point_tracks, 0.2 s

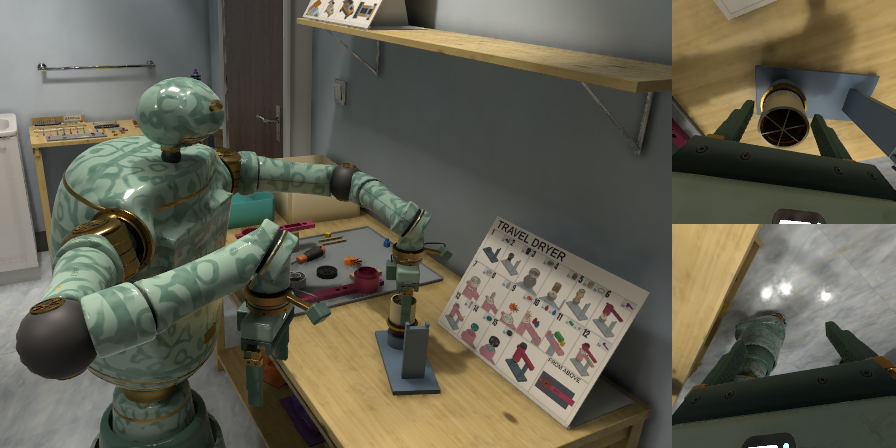R -103 232 947, -3 93 37, -23 36 -90, 110. L 152 190 1376, -3 93 38, -5 37 -93, 80. Base. Camera 792, 3 -93 -38
0: (267.7, 304.6, 0.902)
1: (281.3, 349.7, 1.006)
2: (253.5, 398.5, 0.888)
10: (406.6, 259.4, 1.331)
11: (403.9, 319.2, 1.330)
12: (401.4, 296.8, 1.423)
base: (0.000, 0.000, 0.000)

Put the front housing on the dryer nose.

0: (267.6, 304.6, 0.902)
1: (281.3, 349.6, 1.006)
2: (253.4, 398.4, 0.889)
10: (407.5, 246.3, 1.319)
11: (404.8, 306.7, 1.317)
12: (402.3, 285.0, 1.410)
